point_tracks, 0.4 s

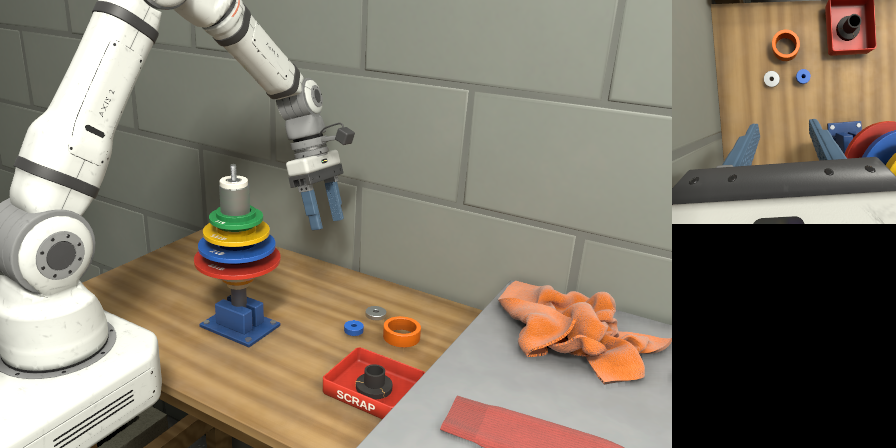R -17 -10 1232, 22 96 14, -54 24 -81, 62. Camera 643, 2 -92 -38
0: (311.2, 154.9, 1.215)
1: (337.6, 212.6, 1.265)
2: (313.3, 223.0, 1.199)

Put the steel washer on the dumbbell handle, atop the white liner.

0: (356.8, 198.8, 1.198)
1: (370.0, 252.8, 1.269)
2: (351.6, 268.2, 1.200)
